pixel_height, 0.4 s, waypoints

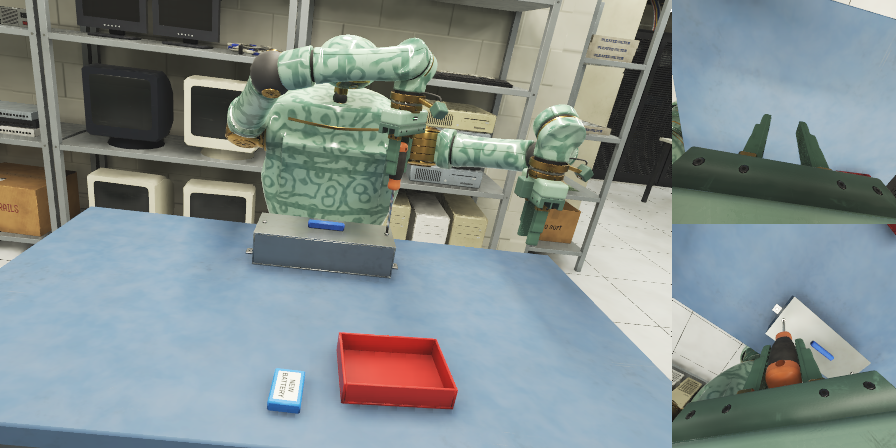R 156 233 956, 1 100 -1, -62 0 -78, 31. L 423 314 859, 0 100 0, -1 0 -100, 36. Base. Camera 463, 4 36 93, 99 -12 0

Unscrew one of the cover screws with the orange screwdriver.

R395167229500397500469 L527233149 B500500500
